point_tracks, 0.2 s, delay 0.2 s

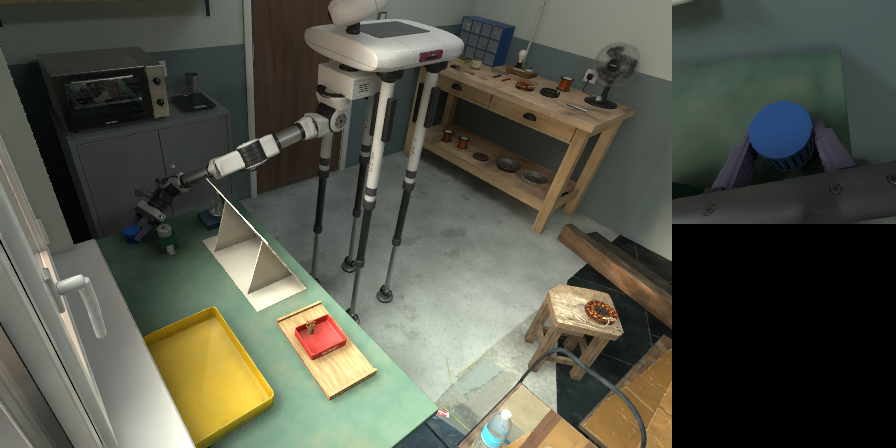R -748 37 1547, -54 80 -25, -80 -40 44, 56. Base. Camera 1039, 9 -80 -59
0: (153.2, 207.1, 1.577)
1: (138.2, 237.2, 1.530)
2: (126.1, 228.8, 1.564)
base: (0.000, 0.000, 0.000)

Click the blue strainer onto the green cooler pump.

0: (155.9, 187.6, 1.523)
1: (143.5, 218.6, 1.477)
2: (130.3, 212.6, 1.498)
